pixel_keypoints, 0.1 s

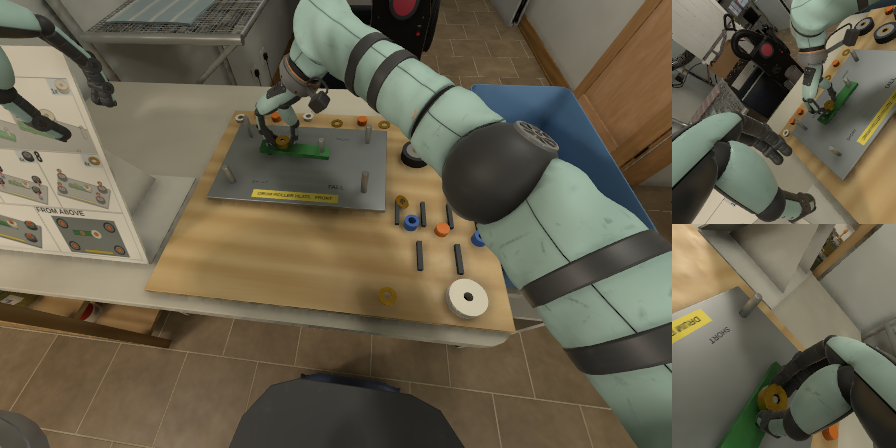R -106 -164 495, 3 52 85, -99 -9 9, 24, tips 13 18 104, 18 55 106, 3 55 106. L -254 -112 254, 3 52 85, -29 82 -49, 42, tips 12 -12 104, 17 -66 105, 3 -67 105. Base. Head 7 42. Camera 393, -3 -52 -85

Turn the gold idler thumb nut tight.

R428280501452374502439372499t501512498i499493498m500495498 L105102500218363495271303504t500500500i500501500 B500500500
